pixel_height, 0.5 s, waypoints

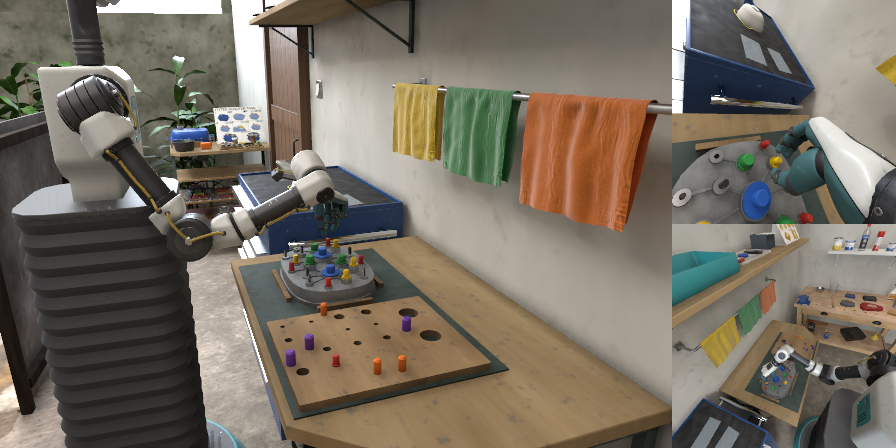R -31 421 1260, 3 100 7, 43 -7 90, 22, tips 15 28 124, 24 65 125, 6 65 126, -10 41 62, -21 39 58. Base. Camera 535, -1 31 95, 100 2 0

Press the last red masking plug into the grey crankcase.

R329257112500509500500t500500500i500500500m500500500r500499503l500500502 B500500500
